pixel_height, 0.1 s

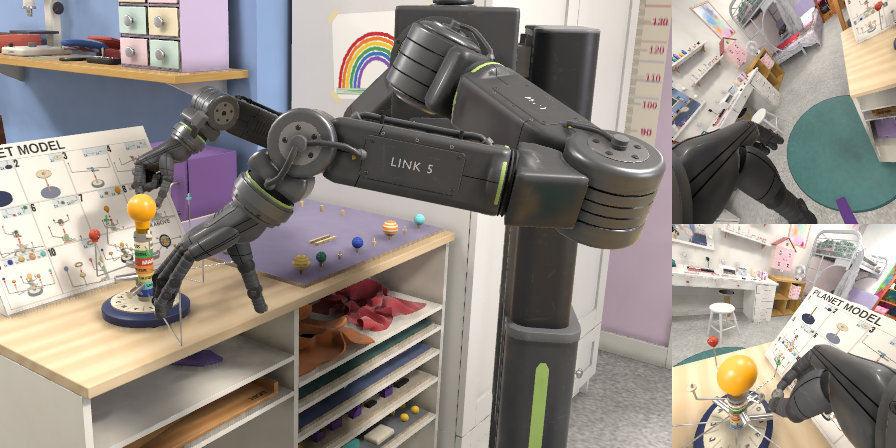R -316 340 1332, -3 90 -44, -100 0 7, 4, tips 13 28 105, 13 51 105, 6 37 55, -8 35 49, -18 34 45. L -124 309 777, 0 100 0, 100 0 3, 81, tips 13 10 103, 18 -89 104, 3 -90 105, -11 -90 102, -24 -88 86. Base. Camera 525, 1 27 96, 100 -2 0

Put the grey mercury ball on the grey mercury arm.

R149201186499500499496t501506498i501494498m500500499r500500499l500500500 L212303216500500500500 B500500500
